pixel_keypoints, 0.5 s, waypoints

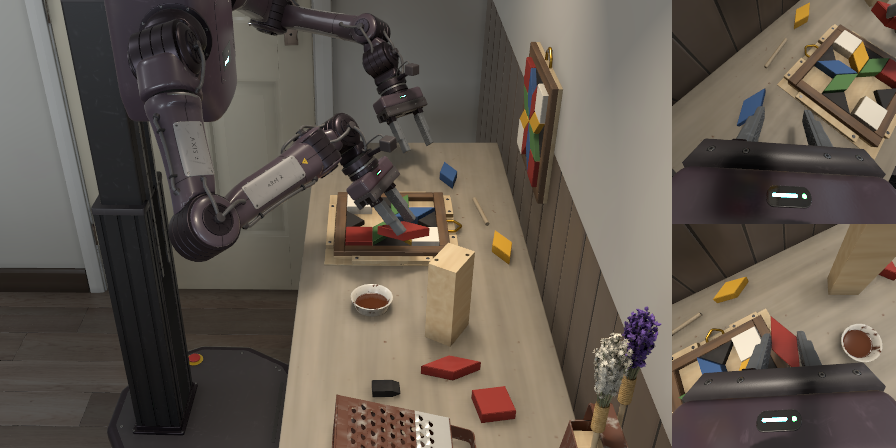R 129 -3 1563, 60 79 14, -46 49 -75, 37. L 182 -182 1844, 39 92 -8, -84 31 -45, 55. Base. Camera 939, -2 -84 -54

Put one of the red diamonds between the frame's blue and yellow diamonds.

R548387565583458550568472560 L559303506566380506592368504 B500500500
